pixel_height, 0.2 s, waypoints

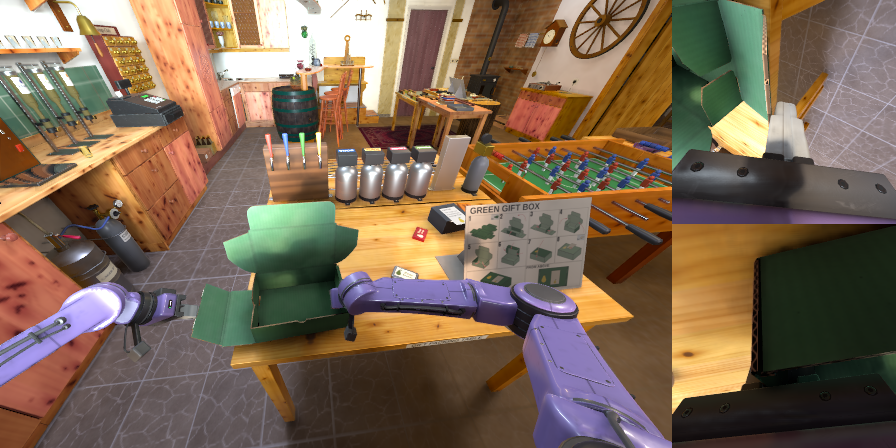R 18 606 390, -16 86 48, -98 -7 -20, 13. L -360 554 316, 42 81 40, -89 47 -1, 0. Base. Camera 640, 0 62 78, 100 0 0

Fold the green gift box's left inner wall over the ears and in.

R340298035501499496487 L216304116500502497501 B500500500
